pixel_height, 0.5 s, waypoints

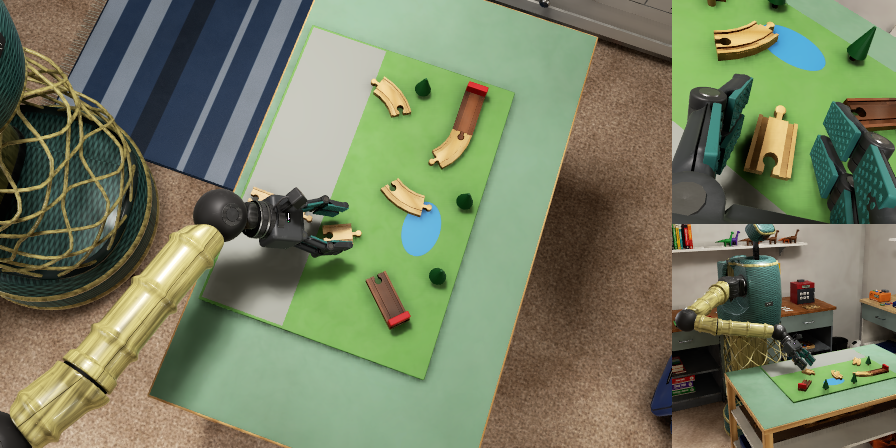R 51 1346 404, 83 55 8, 10 0 -100, 60. Camera 1409, 4 96 29, 100 -4 0

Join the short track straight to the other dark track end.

R339230043499500500500
